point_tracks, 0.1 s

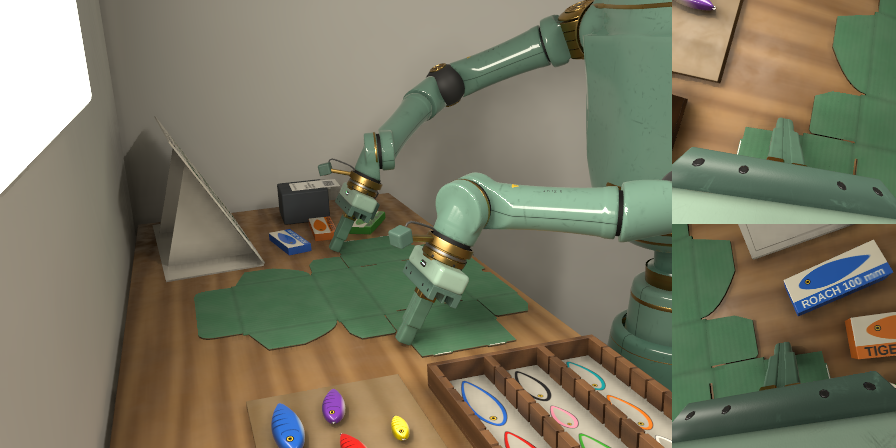R 0 42 1451, -41 90 16, -23 -27 94, 0. L 101 159 1030, -41 90 16, -22 -26 94, 0. Base. Camera 466, -7 -96 -28
0: (359.6, 190.4, 1.433)
1: (336.1, 245.3, 1.442)
2: (333.9, 242.4, 1.461)
10: (440.9, 259.4, 1.011)
11: (402.8, 330.7, 1.039)
12: (407.2, 336.3, 1.021)
base: (0.000, 0.000, 0.000)

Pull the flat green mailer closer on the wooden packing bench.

0: (373.1, 189.6, 1.439)
1: (350.3, 244.5, 1.449)
2: (347.9, 241.6, 1.467)
10: (460.3, 257.2, 1.018)
11: (423.3, 328.7, 1.047)
12: (428.1, 334.3, 1.028)
